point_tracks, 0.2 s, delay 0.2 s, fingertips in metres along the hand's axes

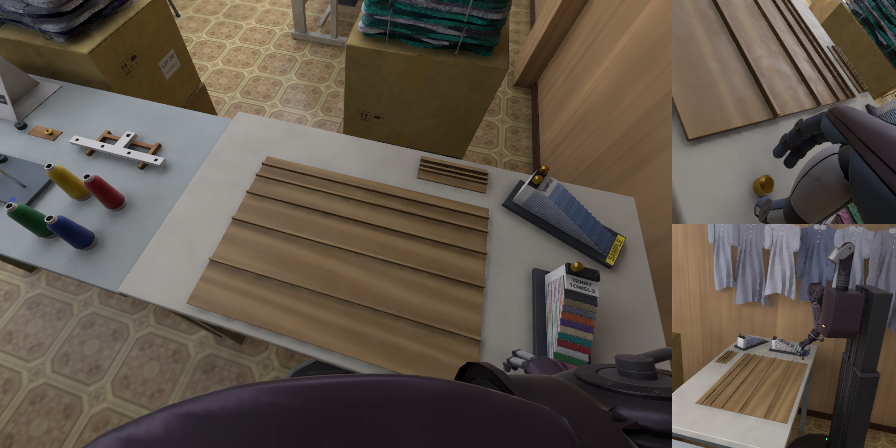R 328 283 546, 0 49 87, -22 -85 48, 36, tips 13 14 104, 20 64 105, 5 63 105, -8 34 55, -18 33 50. Base. Head -3 60. Camera 1427, 0 -50 -87
0: (561.3, 377.6, 0.442)
1: (526.3, 398.8, 0.533)
2: (510.2, 364.2, 0.560)
3 thumb: (0.013, 0.014, 0.104)
4 index: (0.020, 0.064, 0.105)
5 middle: (0.005, 0.063, 0.105)
6 ring: (-0.008, 0.034, 0.055)
7 little: (-0.018, 0.033, 0.050)
base: (0.000, 0.000, 0.000)
head: (-0.052, 1.052)

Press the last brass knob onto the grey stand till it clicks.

0: (557.4, 378.4, 0.451)
1: (522.7, 396.7, 0.543)
2: (509.2, 367.6, 0.566)
3 thumb: (0.013, 0.018, 0.104)
4 index: (0.020, 0.060, 0.105)
5 middle: (0.005, 0.058, 0.105)
